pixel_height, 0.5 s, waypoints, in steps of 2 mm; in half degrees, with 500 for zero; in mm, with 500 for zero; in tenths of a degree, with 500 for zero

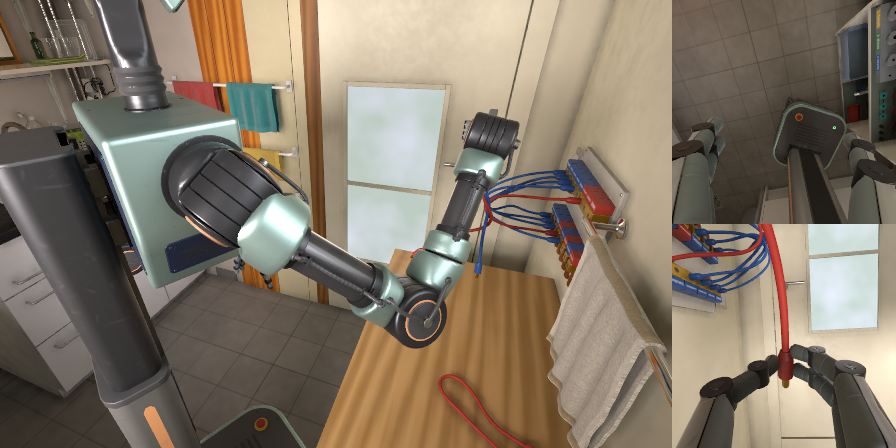R 343 214 770, 38 21 90, -92 0 39, 10, tips 0 -12 144, 12 14 146, -12 15 146. L -289 723 890, 0 100 0, 81 0 -59, 126, tips 0 75 145, 12 -74 147, -12 -74 147. Base. Camera 1523, -1 51 86, 100 2 0

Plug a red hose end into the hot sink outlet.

R486129655500499500490t500530480i500474487m500472486 L253275400 B500500499
